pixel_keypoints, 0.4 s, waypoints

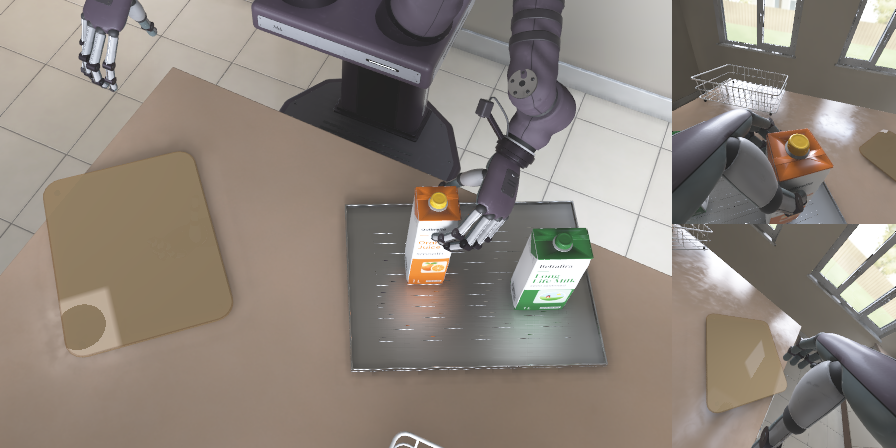R -351 -288 1375, -1 51 86, -43 77 -47, 114, tips 15 -24 137, 21 109 141, 4 109 141, -13 110 136, -28 111 118. L 170 -13 1332, -69 39 61, -2 -86 52, 62, tips 15 -4 140, 21 -81 140, 4 -81 140, -13 -79 136, -27 -79 121. Camera 1316, 1 -52 -86

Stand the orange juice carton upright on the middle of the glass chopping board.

R281171500317211500274289500 L662429483602449481605502486t501467495i499521496m500513497r501505499l500503500
